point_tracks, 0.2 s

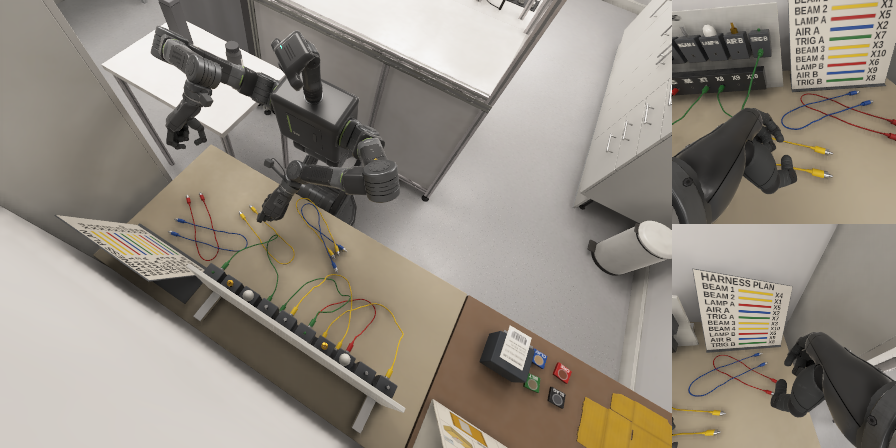R -434 -230 944, 2 65 76, -91 33 -25, 13, tips 17 27 106, 17 66 108, 6 44 74, -10 40 66, -21 39 59. L -271 -45 1141, -59 23 78, 26 -85 45, 12, tips 17 -28 107, 17 -66 108, 7 -44 75, -10 -40 66, -22 -39 59. Base. Camera 1105, 9 -44 -89
0: (173.9, 109.3, 0.853)
1: (195.9, 144.9, 0.948)
2: (184.7, 147.8, 0.940)
3: (0.017, 0.027, 0.106)
4: (0.017, 0.066, 0.108)
5: (0.006, 0.044, 0.074)
6: (-0.010, 0.040, 0.066)
7: (-0.021, 0.039, 0.059)
10: (274.6, 201.5, 1.048)
11: (261.8, 207.0, 1.148)
12: (258.5, 214.5, 1.134)
13: (0.017, -0.028, 0.107)
14: (0.017, -0.066, 0.108)
15: (0.007, -0.044, 0.075)
16: (-0.010, -0.040, 0.066)
17: (-0.022, -0.039, 0.059)
base: (0.000, 0.000, 0.000)

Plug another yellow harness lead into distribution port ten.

0: (173.9, 109.3, 0.853)
1: (195.9, 144.8, 0.948)
2: (184.7, 147.7, 0.940)
10: (271.5, 203.8, 1.052)
11: (261.3, 206.8, 1.158)
12: (256.5, 213.6, 1.144)
